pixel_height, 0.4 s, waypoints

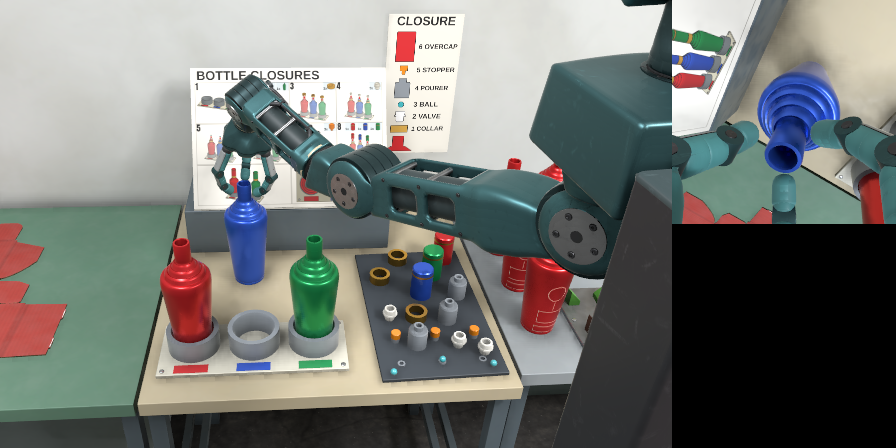R -165 611 1093, -13 98 16, 4 16 -99, 43, tips 0 -29 152, 27 15 152, -26 15 153. Base. Camera 839, 1 54 84, 100 -2 0

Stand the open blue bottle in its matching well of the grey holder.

R243187218500500500484t500508500i494497500m508495500 B500500500
